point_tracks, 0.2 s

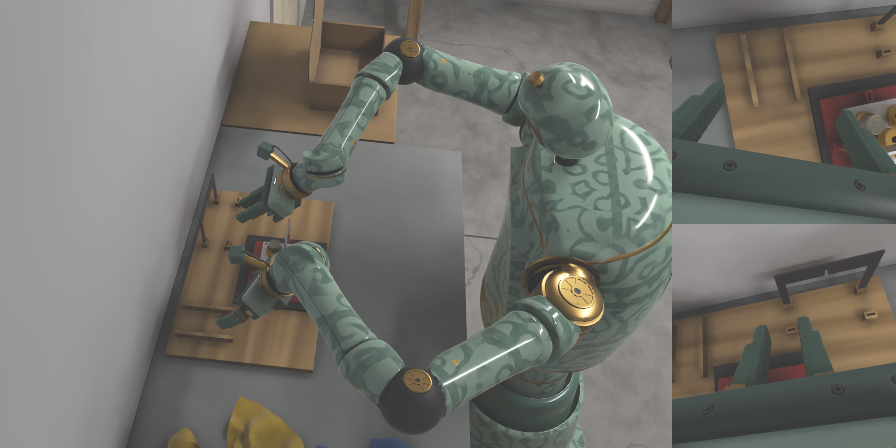R -180 -28 1463, -76 37 53, 8 -75 65, 28. L -171 136 1344, -56 32 77, 46 -65 60, 110. Camera 1234, 6 -65 -75
0: (288.2, 184.5, 1.399)
1: (241.9, 217.9, 1.447)
2: (245.9, 200.0, 1.478)
10: (273.5, 280.5, 1.252)
11: (259.5, 273.0, 1.383)
12: (221.4, 324.1, 1.305)

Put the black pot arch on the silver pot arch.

0: (267.2, 189.0, 1.412)
1: (221.6, 221.8, 1.459)
2: (226.0, 203.9, 1.491)
10: (273.4, 280.5, 1.252)
11: (259.3, 273.0, 1.383)
12: (221.2, 324.1, 1.305)
